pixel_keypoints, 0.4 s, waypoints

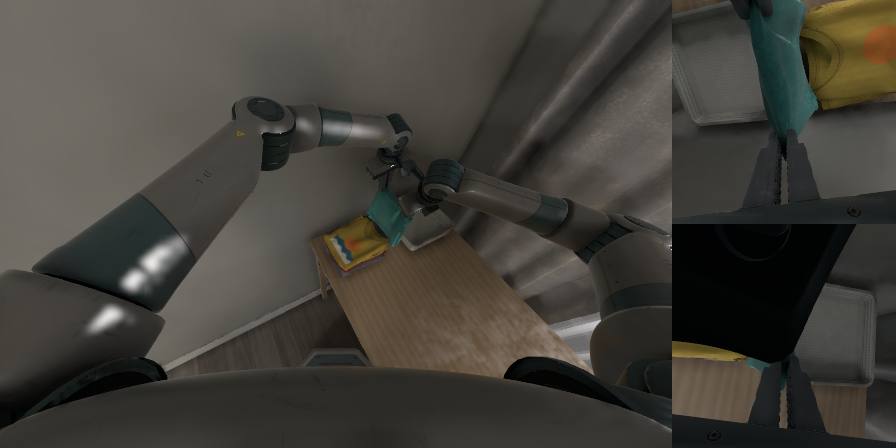R 239 -34 740, 2 25 97, 90 -43 9, 7. L 172 -136 813, 9 38 92, -89 45 -10, 7. Base. Head 0 54. Camera 1591, 0 -58 -82

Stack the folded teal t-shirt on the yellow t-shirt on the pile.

R582468508568487507572484506 L550414505544446505548443504 B500500500
